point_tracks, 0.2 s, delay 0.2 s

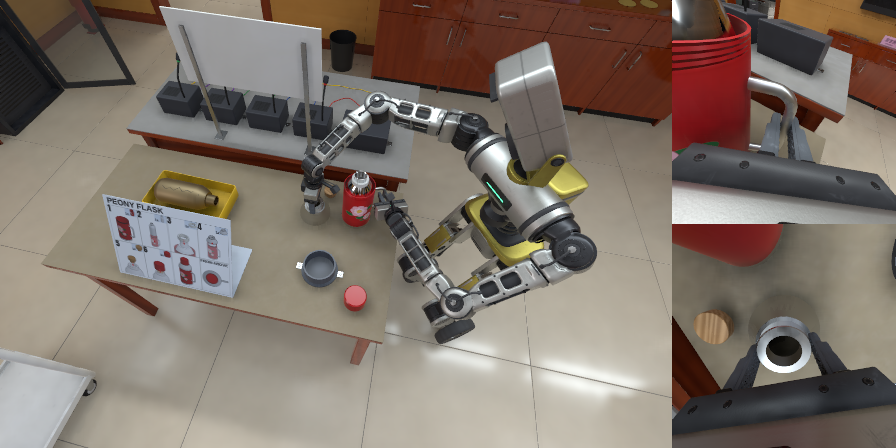R -81 -80 1253, -2 53 85, -21 83 -52, 66. L 176 -108 1229, -18 -60 78, 98 -14 12, 12. Base. Camera 1089, 2 -53 -85
0: (312.9, 182.2, 1.152)
1: (316.7, 193.3, 1.276)
2: (311.1, 211.1, 1.231)
10: (391.8, 212.7, 1.136)
11: (385.9, 193.7, 1.231)
12: (377.7, 194.8, 1.227)
base: (0.000, 0.000, 0.000)

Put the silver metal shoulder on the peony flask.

0: (312.8, 179.9, 1.141)
1: (316.1, 192.9, 1.261)
2: (311.5, 207.5, 1.224)
10: (391.9, 212.7, 1.136)
11: (384.3, 193.9, 1.230)
12: (379.2, 194.6, 1.228)
